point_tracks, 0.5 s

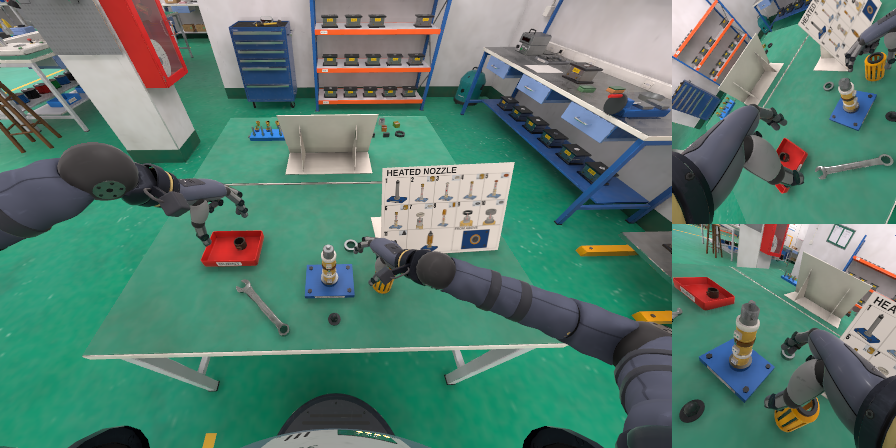R 81 114 650, -35 56 75, -32 -83 46, 80, tips 15 -1 125, 23 94 126, 6 94 125, -10 40 66, -21 39 60. L -239 2 505, 0 67 74, -49 64 -58, 80, tips 15 1 125, 24 -94 126, 6 -94 125, -10 -41 67, -21 -39 60. Base. Head 0 48. Camera 685, 0 -67 -74
0: (386.9, 242.8, 0.560)
1: (371.4, 281.3, 0.627)
2: (357.9, 248.4, 0.673)
3: (0.015, -0.001, 0.125)
4: (0.023, 0.094, 0.126)
5: (0.006, 0.094, 0.125)
6: (-0.010, 0.040, 0.066)
7: (-0.021, 0.039, 0.060)
10: (199.9, 178.4, 0.416)
11: (204.5, 239.8, 0.476)
12: (240.7, 209.4, 0.534)
13: (0.015, 0.001, 0.125)
14: (0.024, -0.094, 0.126)
15: (0.006, -0.094, 0.125)
16: (-0.010, -0.041, 0.067)
17: (-0.021, -0.039, 0.060)
base: (0.000, 0.000, 0.000)
head: (0.001, 0.837)

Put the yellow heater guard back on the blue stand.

0: (390.9, 237.4, 0.564)
1: (386.4, 276.6, 0.634)
2: (360.7, 250.5, 0.670)
6: (-0.010, 0.041, 0.066)
7: (-0.021, 0.039, 0.059)
10: (199.8, 178.4, 0.416)
11: (204.4, 239.9, 0.475)
12: (240.7, 209.5, 0.534)
15: (0.006, -0.095, 0.125)
17: (-0.021, -0.039, 0.059)
